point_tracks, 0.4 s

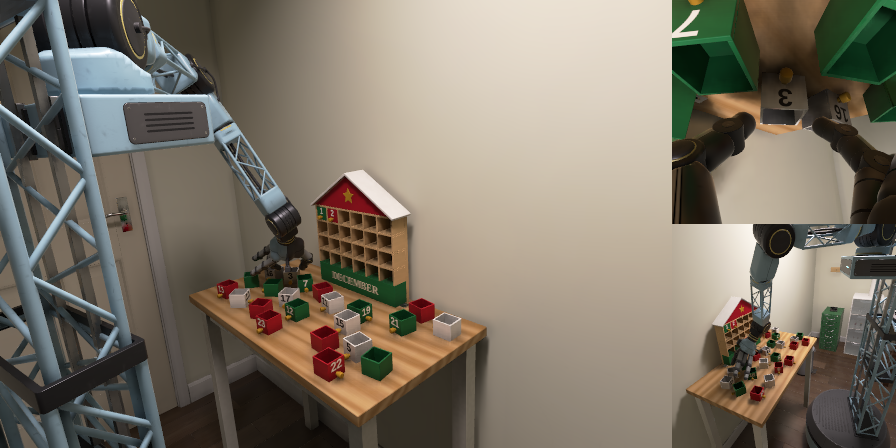R -162 149 1457, -2 58 81, -100 2 -4, 60, tips 0 -42 176, 30 124 157, 0 41 178, -30 123 159. Camera 562, -7 -97 -25
0: (286.4, 246.9, 1.360)
1: (300.5, 264.7, 1.459)
2: (277.7, 265.3, 1.456)
3: (0.000, -0.042, 0.176)
4: (0.030, 0.124, 0.157)
5: (0.000, 0.041, 0.178)
6: (-0.030, 0.123, 0.159)

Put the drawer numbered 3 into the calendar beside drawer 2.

0: (287.3, 253.7, 1.366)
1: (301.3, 271.0, 1.465)
2: (278.6, 271.6, 1.462)
3: (0.000, -0.043, 0.176)
4: (0.030, 0.125, 0.157)
6: (-0.030, 0.125, 0.157)
